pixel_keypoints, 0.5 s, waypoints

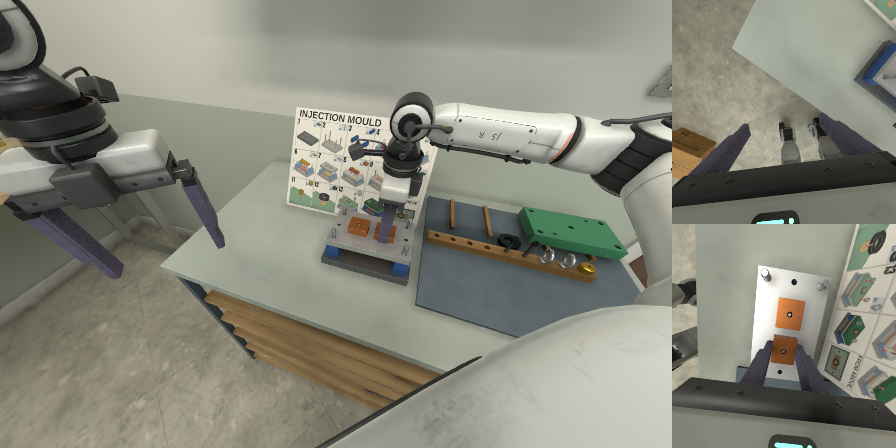R 117 14 536, -1 70 71, 31 -67 67, 41. L -250 42 335, 0 71 70, 92 -28 28, 128. Base. Camera 488, 0 -71 -70

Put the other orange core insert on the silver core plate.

R557445496545523486551492503 L276440497 B500500500
